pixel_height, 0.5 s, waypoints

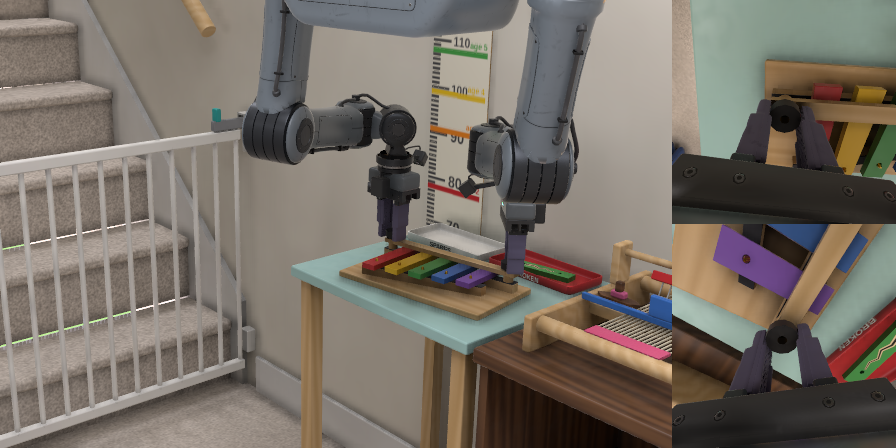R 318 557 1554, 1 100 -1, 7 1 100, 29. L 114 556 1726, 0 100 1, 66 1 -75, 28. Base. Camera 622, 0 30 95, 100 -1 0

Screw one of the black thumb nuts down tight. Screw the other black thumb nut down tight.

R512261065501501500515 L392231065500500500515 B500500500
